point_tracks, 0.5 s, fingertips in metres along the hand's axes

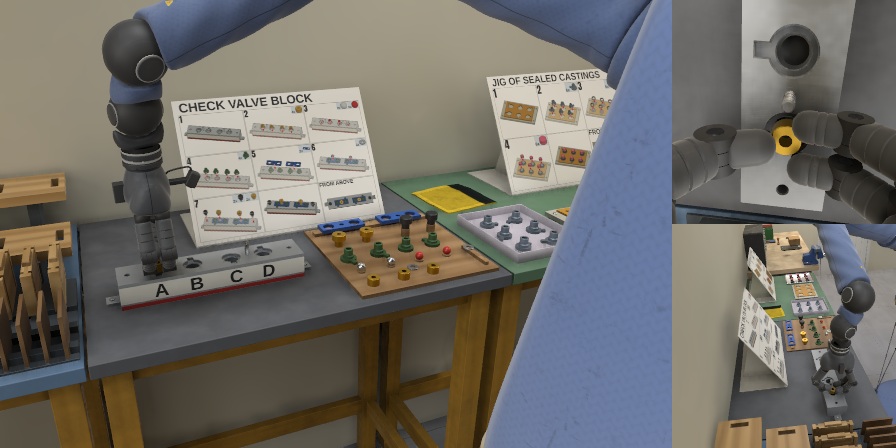R -301 65 1016, -2 89 46, 39 43 -81, 8, tips 0 -17 159, 15 14 160, -15 13 160. Camera 520, 0 -92 -39
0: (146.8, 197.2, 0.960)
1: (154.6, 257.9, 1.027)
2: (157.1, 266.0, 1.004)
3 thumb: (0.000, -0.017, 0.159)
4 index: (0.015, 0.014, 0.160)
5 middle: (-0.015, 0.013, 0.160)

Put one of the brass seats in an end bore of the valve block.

0: (147.2, 203.4, 0.963)
1: (155.1, 264.5, 1.027)
2: (156.9, 270.4, 1.011)
3 thumb: (0.000, -0.014, 0.158)
4 index: (0.015, 0.010, 0.158)
5 middle: (-0.015, 0.011, 0.159)
